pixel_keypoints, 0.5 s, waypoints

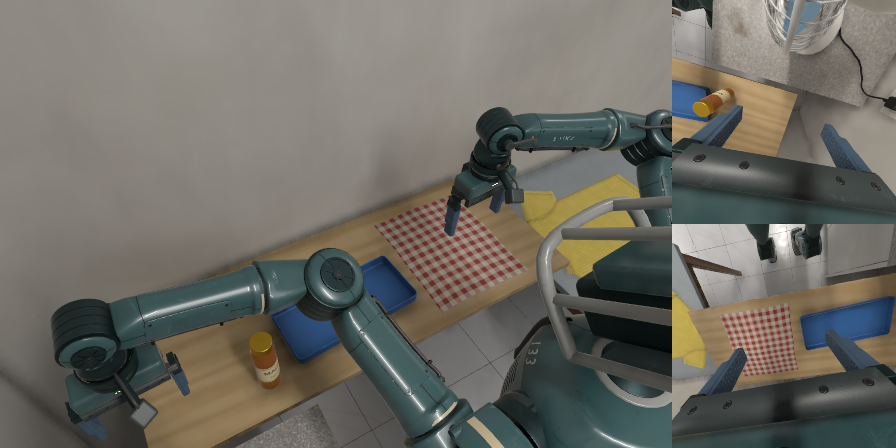R 274 -14 934, 1 68 73, -85 38 -35, 110. L -278 264 673, 1 68 73, -85 38 -35, 110. Base. Camera 998, -1 -68 -73

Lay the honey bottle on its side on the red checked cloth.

R649420501659470501610507500 L278714500261807500350737500 B547426451
